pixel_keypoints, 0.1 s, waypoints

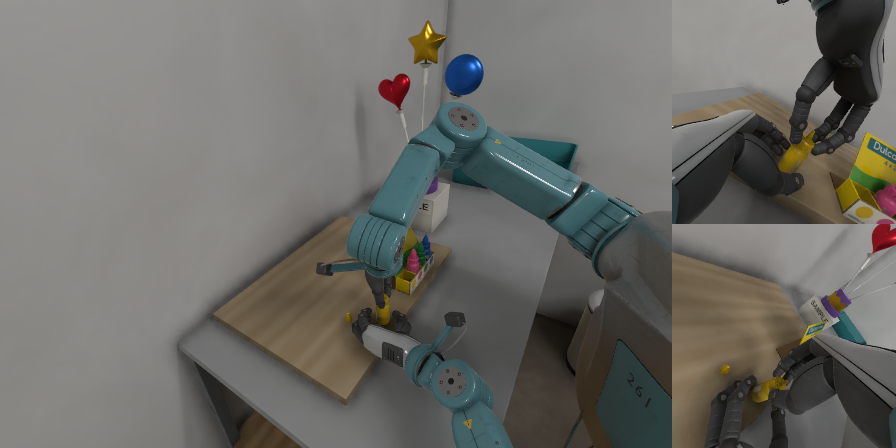R 90 142 658, 13 87 48, 22 -50 84, 15, tips 15 31 124, 24 61 125, 6 62 125. L 92 183 674, 9 -21 97, 99 -2 -10, 40, tips 15 -19 124, 21 -74 126, 4 -75 125. Base. Camera 555, -7 -86 -51

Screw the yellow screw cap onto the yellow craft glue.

R541532492548611510542602489t501511497i499496498m500493497 L548686500561635500528634501t500500500i500499500m500501500 B500500500
